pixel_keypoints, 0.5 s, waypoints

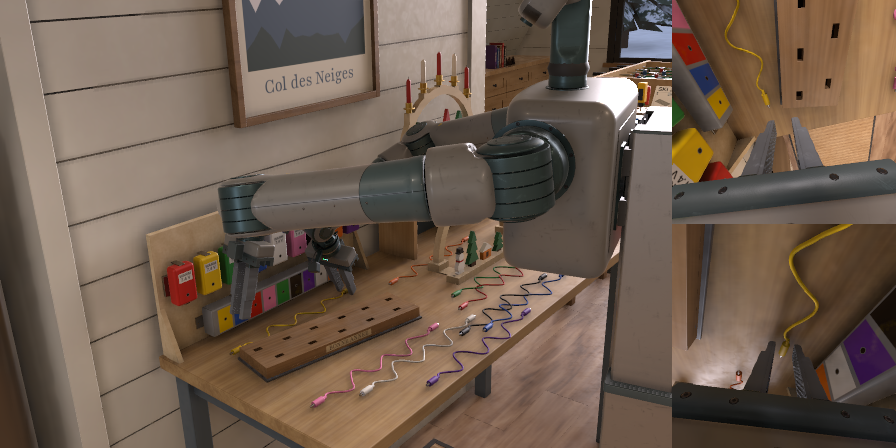R 27 172 1856, 27 66 70, -84 -18 50, 28. L -212 194 1518, -15 98 15, 67 21 -71, 26. Base. Camera 784, -5 -94 -32

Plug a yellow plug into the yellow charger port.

R497553500512595504505593497 L411550500 B500500500
